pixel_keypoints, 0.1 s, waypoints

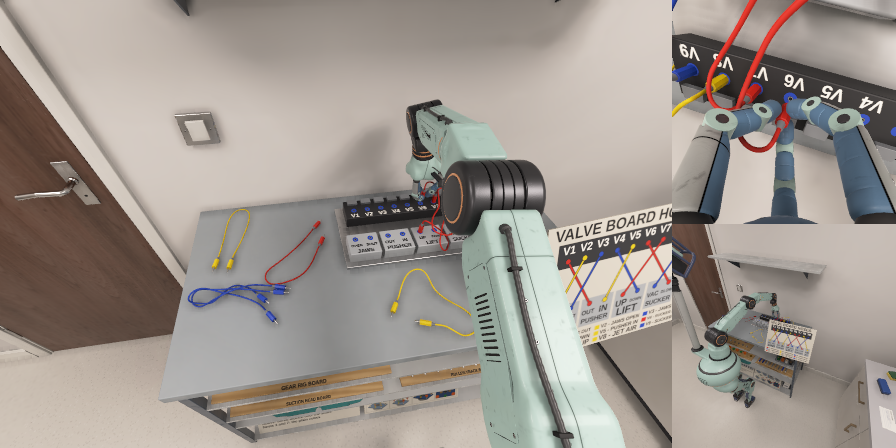R 260 -91 865, 21 61 76, -96 1 26, 8, tips 0 -11 146, 11 5 146, -11 7 147. Base. Camera 1523, 0 -68 -74

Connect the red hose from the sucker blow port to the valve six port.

R586410503588455506582455503t500507496i490495495m509494494 B500500500
